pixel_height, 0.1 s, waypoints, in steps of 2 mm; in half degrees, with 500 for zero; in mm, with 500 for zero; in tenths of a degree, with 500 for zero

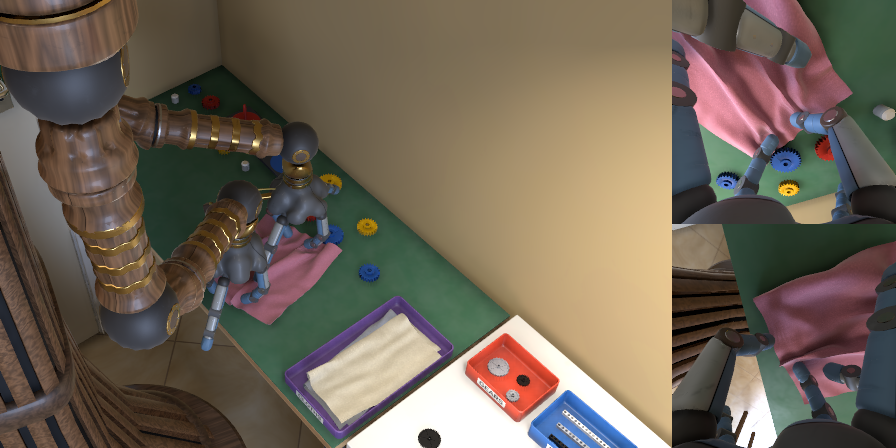R -177 1494 1119, -13 99 3, 96 13 -23, 46, tips 0 -32 179, 146 0 158, -2 35 180, -145 0 158. L -40 1495 1270, 0 100 1, -85 -1 53, 31, tips 0 26 179, 146 0 157, 0 -25 178, -146 0 157. Base. Camera 2297, 2 75 66, 100 -3 0

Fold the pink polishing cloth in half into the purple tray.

R226290400500500501496t500499500i500500500m504496499r500500500 L297236399500499500501t500499500i500500500m500500500r501500501 B500500500
